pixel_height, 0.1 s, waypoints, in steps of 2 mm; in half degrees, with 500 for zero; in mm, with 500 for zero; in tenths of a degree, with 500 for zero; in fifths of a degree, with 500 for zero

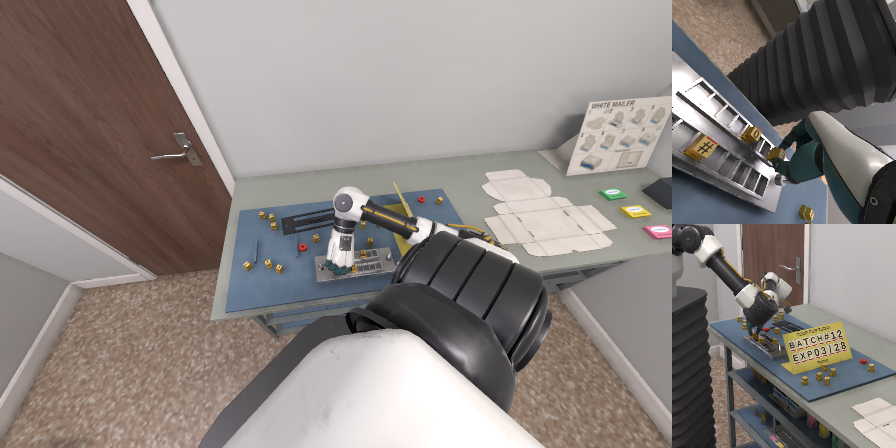R -2 633 307, -34 94 -5, 13 -1 -99, 4, tips 15 33 124, 16 58 126, 6 45 63, -11 43 56, -22 42 51. Base. Head -46 53. Camera 1548, 0 80 60, 100 0 0

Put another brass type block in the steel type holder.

R335268456500499500496t501512497i502489496m500500501r500500500l500500500 B500500500 E501500
